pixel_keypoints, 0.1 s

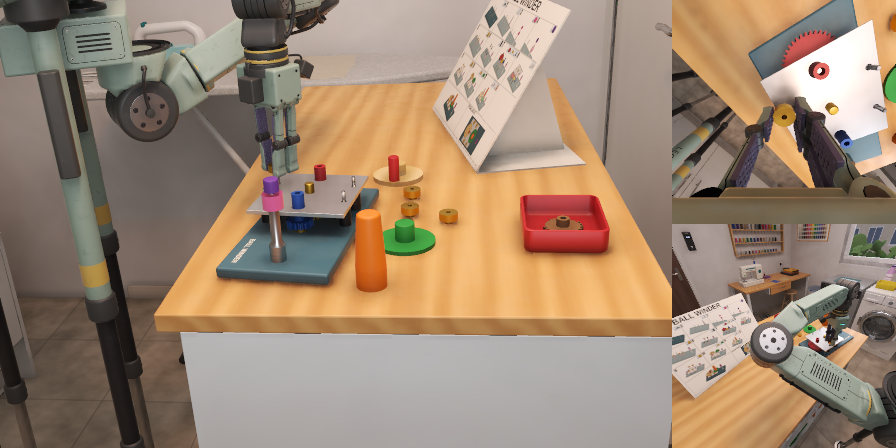R -91 -97 1202, 6 92 40, 74 23 -64, 26. Base. Camera 473, -6 -92 -40

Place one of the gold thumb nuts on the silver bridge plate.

R433293502432405500449412504 B500500500
